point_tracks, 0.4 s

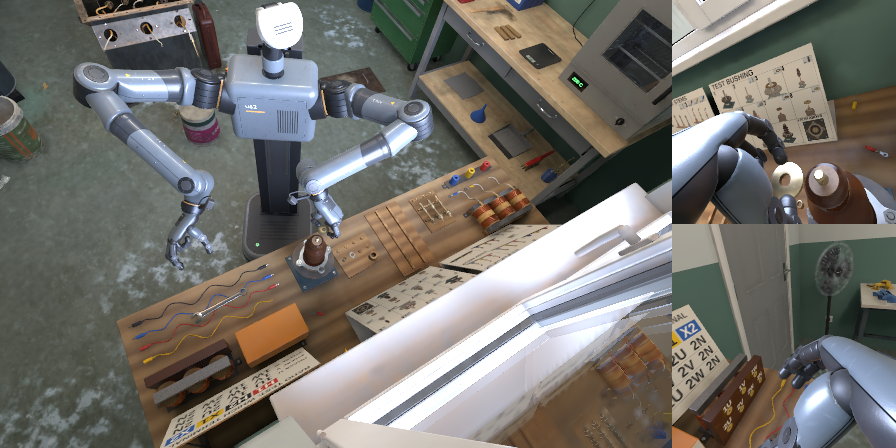R -419 98 1048, 26 85 46, -83 44 -34, 72, tips 17 2 124, 28 91 125, 6 91 124, -13 40 66. L -38 21 1191, -19 56 81, -85 -51 15, 19, tips 17 -21 108, 26 -69 109, 6 -44 67, -13 -42 60. Base. Camera 1344, 12 -46 -88
0: (174.4, 221.6, 0.993)
1: (208.1, 248.9, 1.064)
2: (178.1, 263.6, 1.032)
3: (0.017, 0.002, 0.124)
4: (0.028, 0.091, 0.125)
5: (0.006, 0.091, 0.124)
6: (-0.013, 0.040, 0.066)
10: (330.0, 207.9, 1.094)
11: (318.8, 226.3, 1.194)
12: (328.5, 232.1, 1.188)
13: (0.017, -0.021, 0.108)
14: (0.026, -0.069, 0.109)
15: (0.006, -0.044, 0.067)
16: (-0.013, -0.042, 0.060)
base: (0.000, 0.000, 0.000)

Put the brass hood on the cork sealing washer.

0: (174.1, 221.9, 0.993)
1: (207.9, 249.1, 1.064)
2: (177.9, 263.8, 1.032)
3: (0.017, 0.003, 0.124)
4: (0.027, 0.091, 0.125)
10: (324.8, 214.4, 1.086)
11: (314.1, 231.8, 1.186)
12: (323.0, 237.3, 1.181)
13: (0.017, -0.022, 0.107)
14: (0.026, -0.065, 0.108)
16: (-0.013, -0.042, 0.059)
